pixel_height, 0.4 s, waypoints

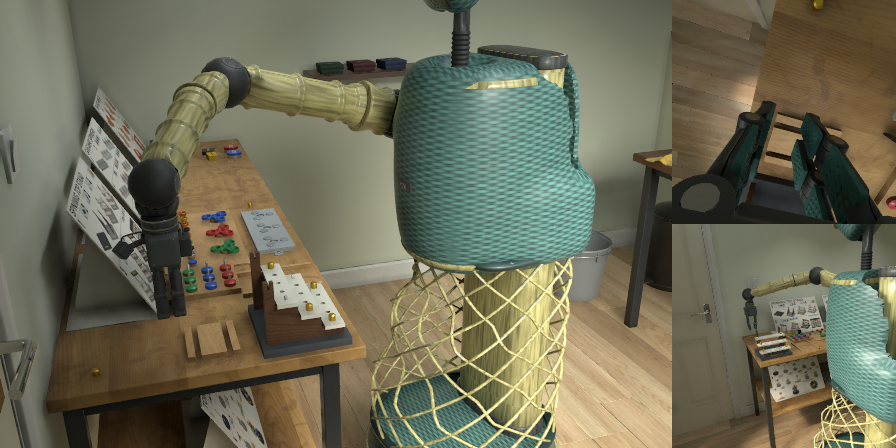R -319 583 1131, 1 100 0, -27 0 96, 29. Base. Camera 711, -1 36 93, 100 3 0

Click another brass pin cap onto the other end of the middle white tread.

R104341066500500501500 B500500500
